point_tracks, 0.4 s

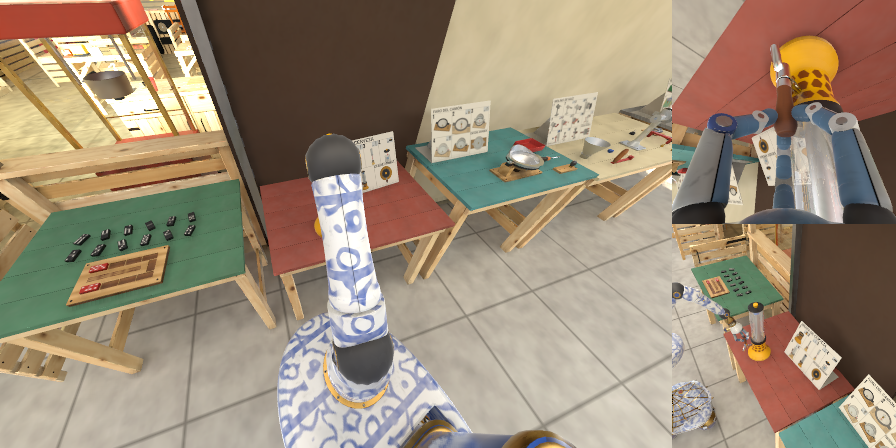R 4 -52 946, 13 29 95, -64 -70 30, 21, tips 0 -17 144, 18 8 145, -16 9 145. Base. Camera 873, 0 -67 -74
0: (332.0, 199.7, 0.832)
1: (339.1, 214.0, 0.940)
2: (332.8, 207.3, 0.952)
3: (0.000, -0.017, 0.144)
4: (0.018, 0.008, 0.145)
5: (-0.016, 0.009, 0.145)
base: (0.000, 0.000, 0.000)

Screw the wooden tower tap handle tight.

0: (322.2, 194.1, 0.853)
1: (334.7, 213.1, 0.941)
2: (335.4, 207.8, 0.953)
3: (0.000, -0.003, 0.137)
4: (-0.008, -0.002, 0.130)
5: (0.007, -0.003, 0.130)
